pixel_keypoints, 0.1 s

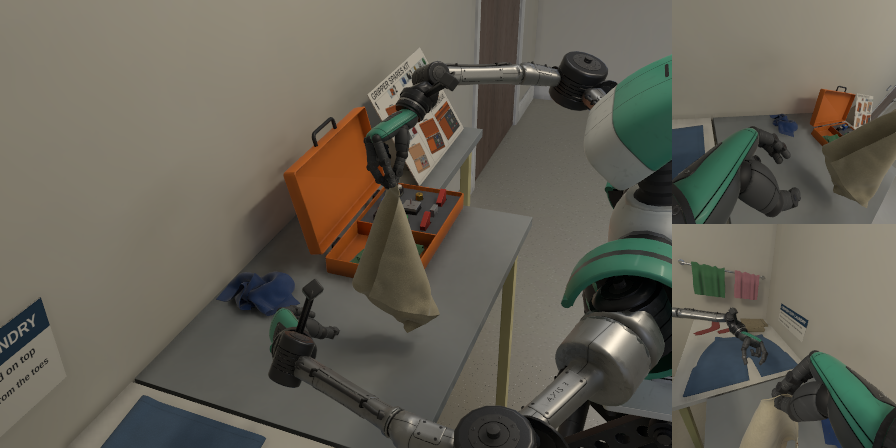R 101 -80 1405, 6 100 2, -93 6 -37, 0, tips 14 41 125, 24 48 125, 6 50 126, -10 43 56, -22 42 51. L -28 174 1307, 57 12 81, 76 28 -58, 42, tips 15 -18 125, 23 -75 126, 6 -75 125, -10 -40 66, -22 -39 60. Base. Camera 1838, -6 -86 -51

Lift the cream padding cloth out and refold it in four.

R548338495558435499549437498t503518493i498494497m499491495r500500500l501499501 L436650503494660502471641501t500500500i500500500m500500500r500500500l500500500 B500500500
